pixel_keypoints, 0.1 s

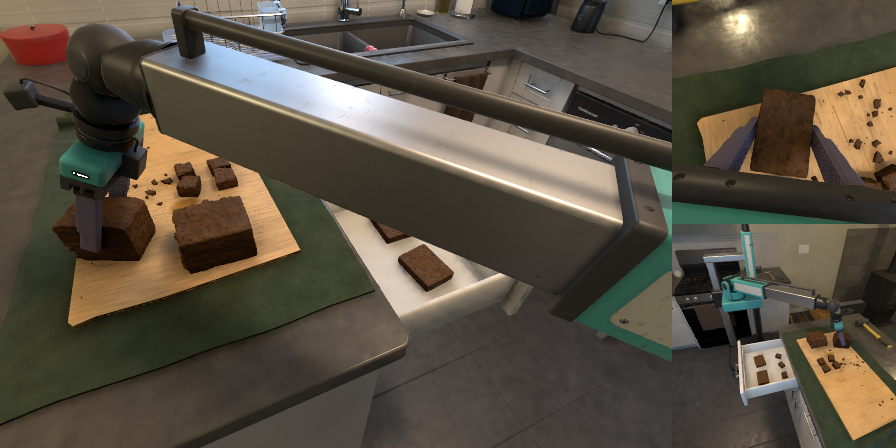R -365 -1 544, -43 66 61, -1 -68 73, 77. Camera 601, 2 -73 -68

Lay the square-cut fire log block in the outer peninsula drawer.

R271409499255528502282469496
